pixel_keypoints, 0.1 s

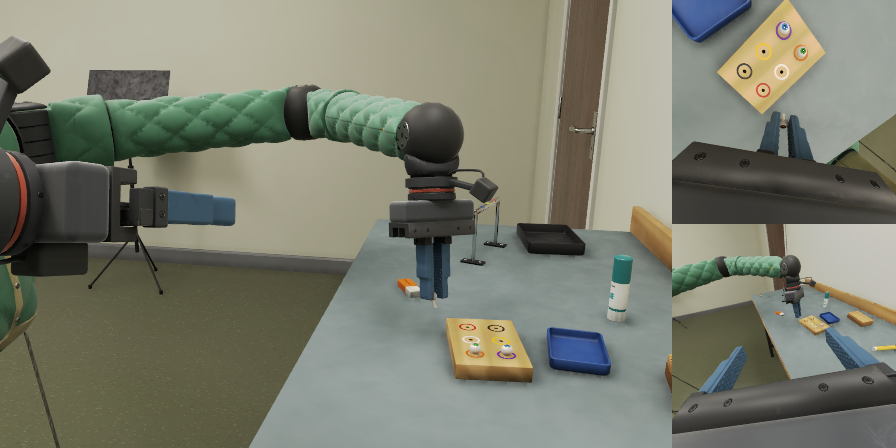R -137 -9 481, 51 3 86, 86 -1 -51, 110. L 132 89 829, 3 100 3, -88 4 -48, 12. Camera 359, 0 -97 -25

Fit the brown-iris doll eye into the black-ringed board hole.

R180467500270484500389478500 L625465471610599492625596490
